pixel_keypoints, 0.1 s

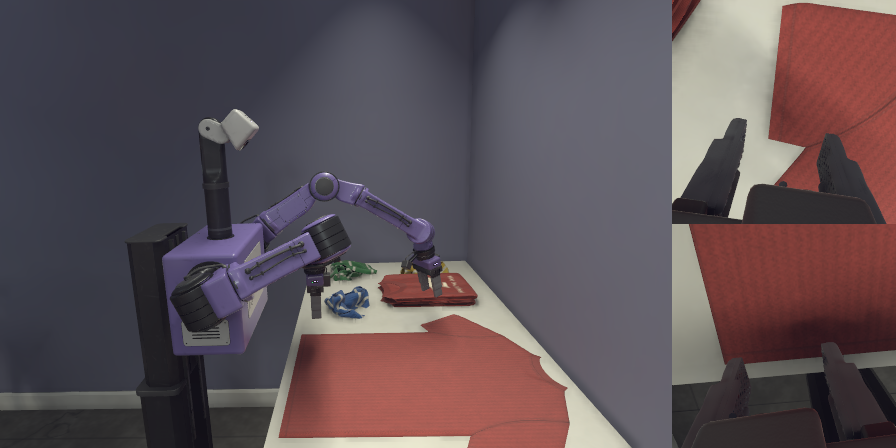R -60 261 1340, 3 98 21, 6 21 -98, 56. L 316 217 1463, 23 92 31, 45 18 -87, 55. Base. Camera 1456, -3 -98 -21

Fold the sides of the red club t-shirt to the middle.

R477574516478622512479636520 L589552504601604508589596501
